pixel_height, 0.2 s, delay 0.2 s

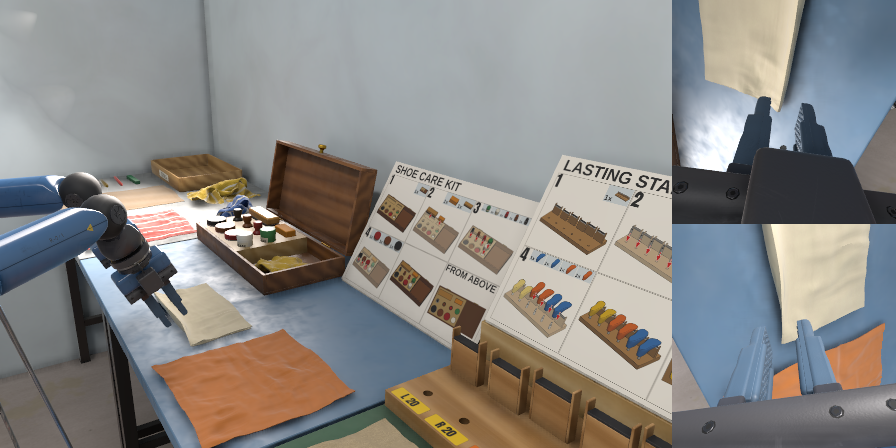R -302 486 964, 37 90 23, 76 -43 49, 24. L -404 487 1123, 37 90 23, -76 43 -49, 24. Base. Camera 548, 0 31 95, 100 0 0

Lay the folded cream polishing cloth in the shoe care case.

R171311064499500501500 L143276065498498502500 B500500500
